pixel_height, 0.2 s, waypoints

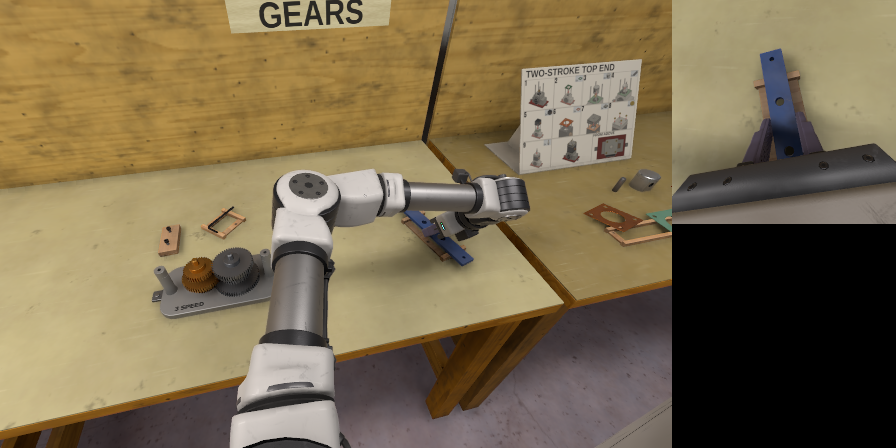R 238 530 549, -28 82 51, 87 0 49, 33. Base. Camera 555, 0 68 73, 100 0 0

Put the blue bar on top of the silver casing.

R434223044500499500490 B500500500
